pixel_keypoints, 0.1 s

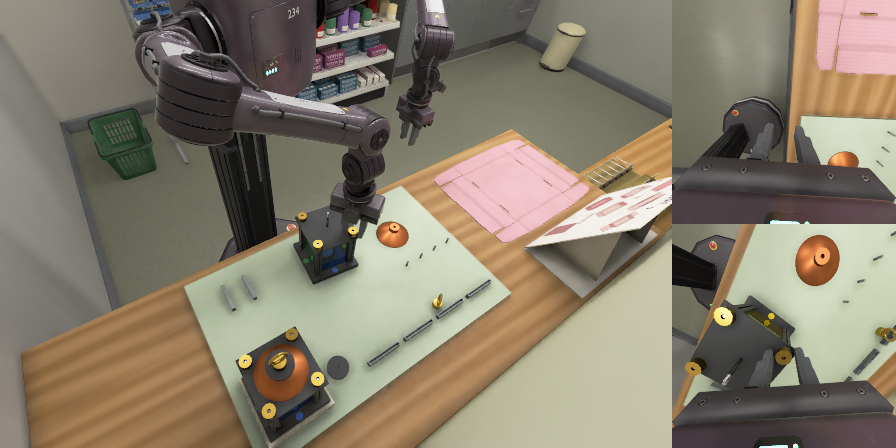R 41 14 832, -5 62 79, 93 32 -19, 30. L 222 -265 1069, -6 62 78, 51 69 -51, 29. Base. Camera 818, 6 -62 -78

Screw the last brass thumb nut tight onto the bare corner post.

R521457500505508490526506509 L580319500 B500500500
